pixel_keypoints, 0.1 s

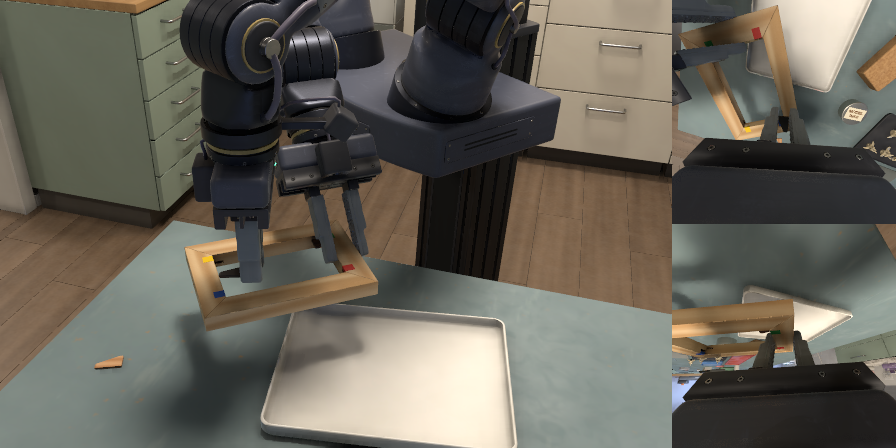R 10 27 759, 22 97 -12, 94 -18 28, 25. L -82 38 671, 0 85 53, 3 53 -85, 15. Camera 1316, 0 -85 -53

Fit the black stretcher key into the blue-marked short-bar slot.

R514391478519553480537551468 L423384513431557521429539502
